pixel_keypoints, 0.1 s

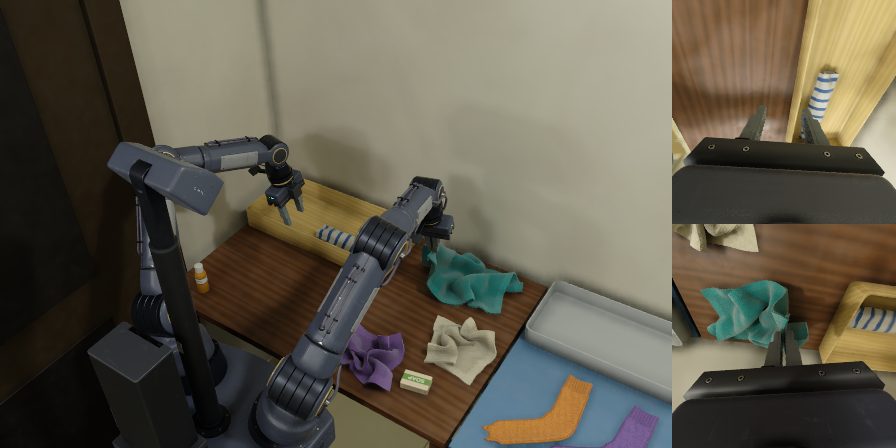R 259 61 1844, 19 63 76, -91 -17 37, 4. L -118 -27 1946, 21 73 65, 55 -64 54, 50. Base. Camera 1376, -5 -78 -63

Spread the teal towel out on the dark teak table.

R593477480601518484595518482 L444433497463470496449495496 B500500500
